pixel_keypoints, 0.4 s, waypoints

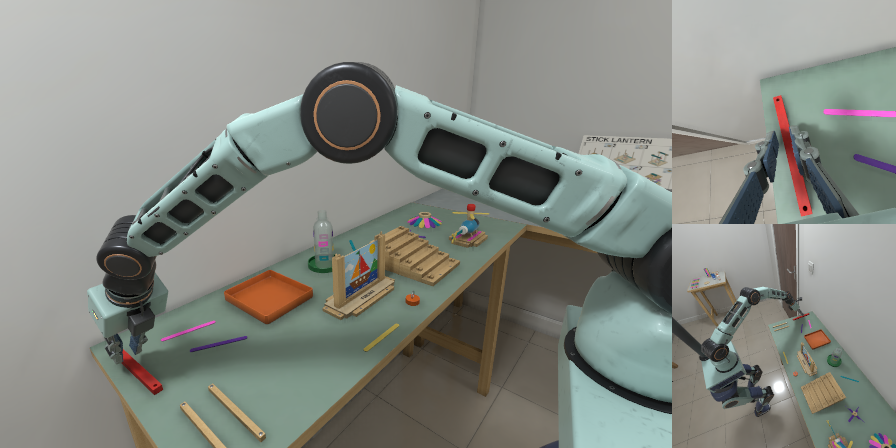R -385 228 653, -38 70 60, 63 -28 72, 21. Base. Camera 476, -4 -94 -35

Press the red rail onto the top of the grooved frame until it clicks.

R298627499278693489311670507 B500500500
